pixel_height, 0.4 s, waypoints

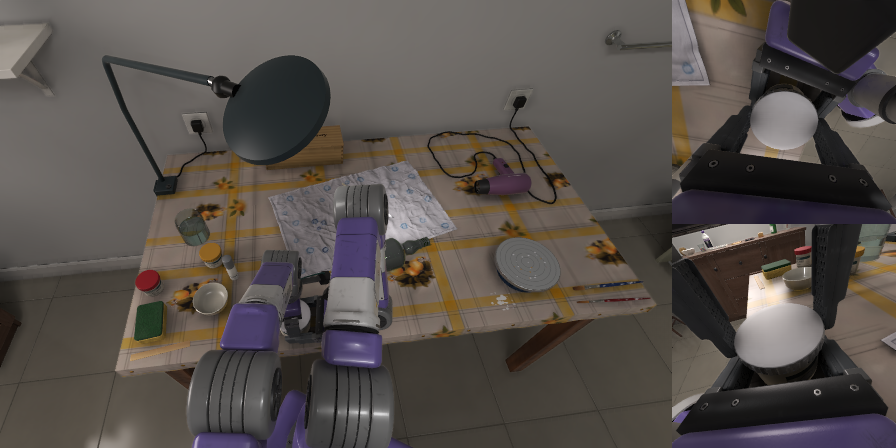R -110 878 362, -94 34 1, 1 0 100, 80. L -106 834 362, 0 100 0, 16 0 -99, 85. Camera 897, 0 79 61, 100 0 0

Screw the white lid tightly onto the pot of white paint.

R292321019500500500490 L292314061500588500492
